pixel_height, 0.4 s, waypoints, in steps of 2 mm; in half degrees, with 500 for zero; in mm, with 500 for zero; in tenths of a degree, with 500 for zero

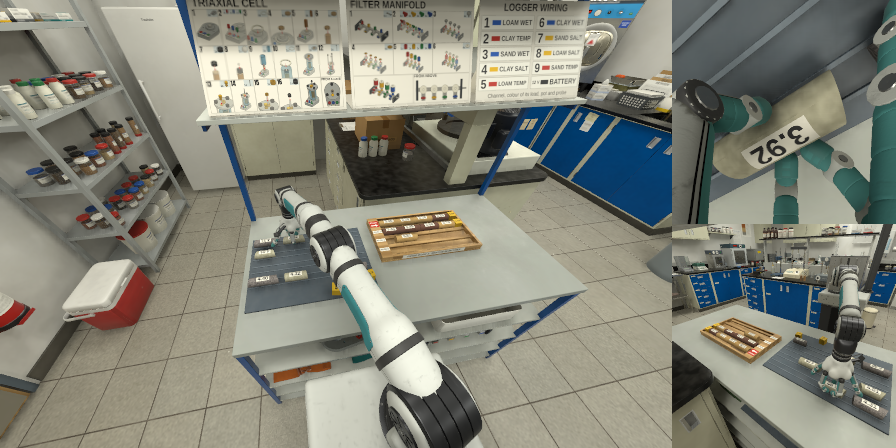R -199 768 738, -1 100 5, -18 -5 98, 30, tips 0 -28 145, 95 -31 143, 11 18 144, -10 18 145, -90 -30 145. Base. Camera 1663, 0 68 73, 100 0 0

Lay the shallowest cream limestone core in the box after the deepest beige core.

R293234457500500500485t500520490i505499497m495487493r505480489l501500500 B500500500
